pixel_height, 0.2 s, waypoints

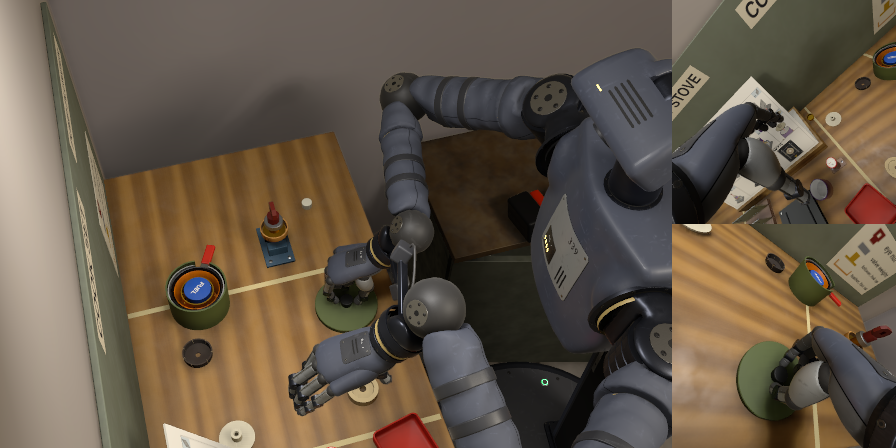R 27 1400 854, 0 100 0, -100 0 4, 14, tips 15 26 124, 15 67 126, 6 43 74, -10 40 66, -22 39 60. L 14 1096 538, 0 100 0, 99 0 12, 96, tips 15 12 123, 21 -106 124, 4 -106 125, -13 -107 122, -28 -104 102. Base. Camera 1425, 0 81 59, 100 -1 0

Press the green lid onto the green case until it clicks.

R346298025500500500494t500504500i500494500m500500500r500500500l500500500 L341381329 B500500500
